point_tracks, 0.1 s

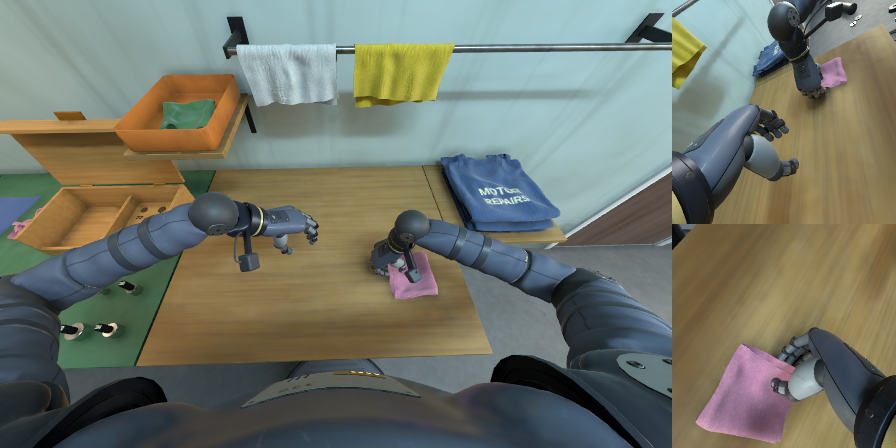R 170 139 668, 49 49 72, -87 25 43, 29, tips 15 25 124, 21 69 125, 4 69 125, -13 69 122, -28 72 109. L -89 51 554, 9 53 84, -87 45 -20, 44, tips 15 -17 124, 21 -76 125, 4 -76 125, -12 -77 121, -27 -79 109. Base. Head -3 54. Camera 1454, 0 -58 -81
0: (377.9, 253.9, 0.581)
1: (400.3, 268.1, 0.657)
2: (384.3, 270.8, 0.678)
3: (0.015, 0.025, 0.124)
4: (0.021, 0.069, 0.125)
5: (0.004, 0.069, 0.125)
6: (-0.013, 0.069, 0.122)
7: (-0.028, 0.072, 0.109)
10: (285.8, 216.5, 0.453)
11: (287.1, 249.8, 0.548)
12: (310.5, 237.6, 0.561)
13: (0.015, -0.017, 0.124)
14: (0.021, -0.076, 0.125)
15: (0.004, -0.076, 0.125)
16: (-0.012, -0.077, 0.121)
17: (-0.027, -0.079, 0.109)
base: (0.000, 0.000, 0.000)
head: (-0.049, 0.951)

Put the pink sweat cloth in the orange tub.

0: (374.4, 253.5, 0.578)
1: (397.8, 267.7, 0.654)
2: (380.8, 270.5, 0.676)
3: (0.015, 0.024, 0.124)
4: (0.021, 0.070, 0.125)
5: (0.004, 0.070, 0.125)
6: (-0.013, 0.070, 0.122)
7: (-0.028, 0.073, 0.109)
10: (285.9, 216.5, 0.453)
11: (287.1, 249.8, 0.548)
12: (310.6, 237.6, 0.561)
14: (0.022, -0.076, 0.125)
head: (-0.048, 0.951)
